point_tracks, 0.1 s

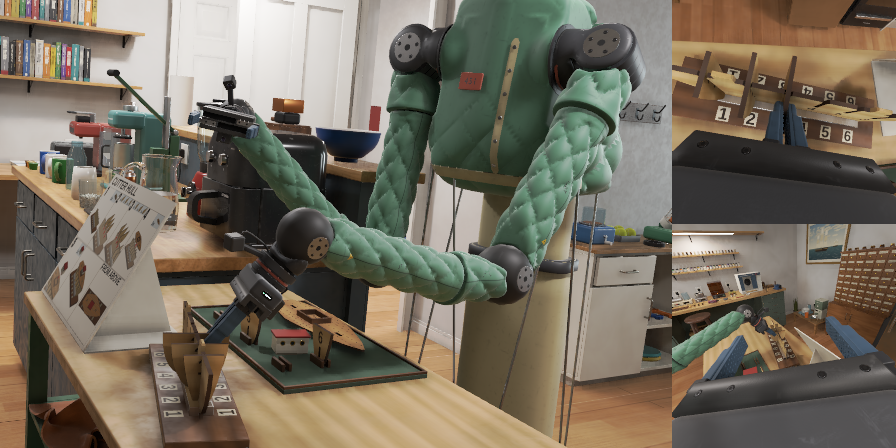R -236 -199 1602, -2 22 -97, -97 -23 -3, 110. L -187 174 1189, -67 74 -5, -27 -18 95, 5. Base. Camera 466, 9 -98 -15
0: (228.8, 119.9, 1.719)
1: (250.7, 133.0, 1.603)
2: (188.5, 117.9, 1.600)
10: (265.1, 278.4, 1.194)
11: (211.0, 334.9, 1.200)
12: (213.0, 340.1, 1.177)
base: (0.000, 0.000, 0.000)

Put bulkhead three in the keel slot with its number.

0: (228.8, 119.8, 1.718)
1: (250.6, 133.0, 1.603)
2: (188.5, 117.9, 1.599)
10: (264.5, 278.4, 1.194)
11: (209.8, 333.3, 1.208)
12: (213.2, 342.1, 1.168)
